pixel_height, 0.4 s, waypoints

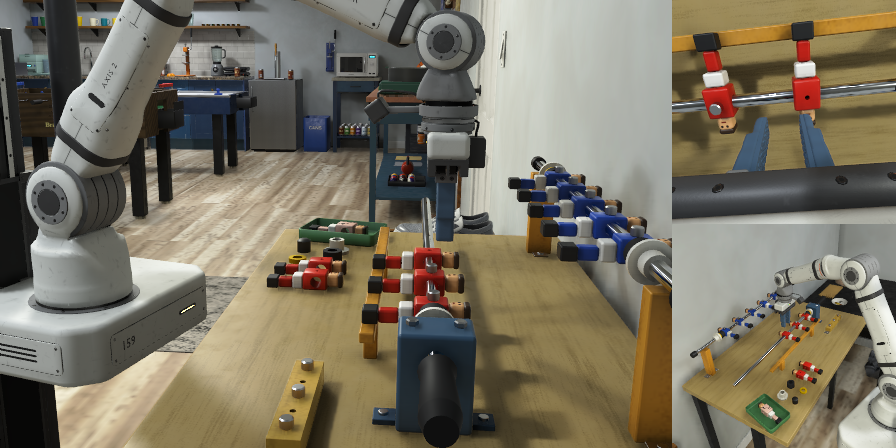R 135 209 864, 0 100 1, 12 -1 99, 29. Camera 331, 0 23 97, 100 0 0

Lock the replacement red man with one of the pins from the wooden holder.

R394251127500500500500
